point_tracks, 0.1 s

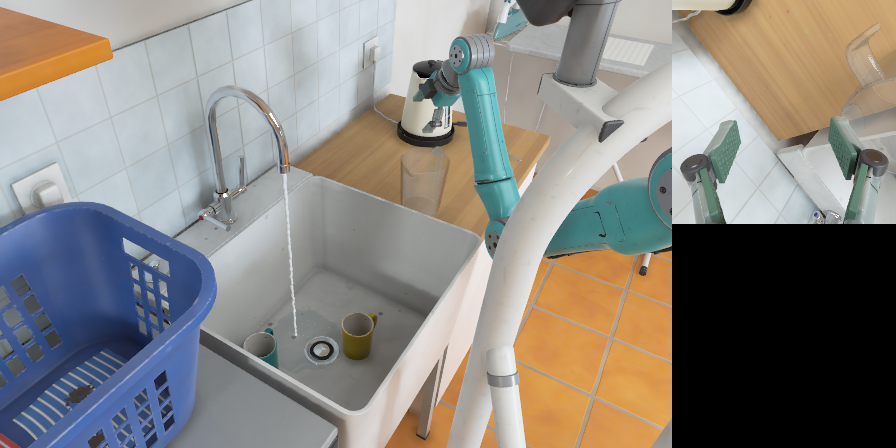R 215 -272 1299, -29 35 89, 22 93 -30, 78. Camera 1086, 0 -78 -62
0: (444.9, 84.7, 1.192)
1: (416.7, 96.1, 1.313)
2: (427.2, 130.5, 1.284)

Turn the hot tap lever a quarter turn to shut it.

0: (438.9, 95.6, 1.164)
1: (410.4, 106.3, 1.284)
2: (414.9, 139.4, 1.254)
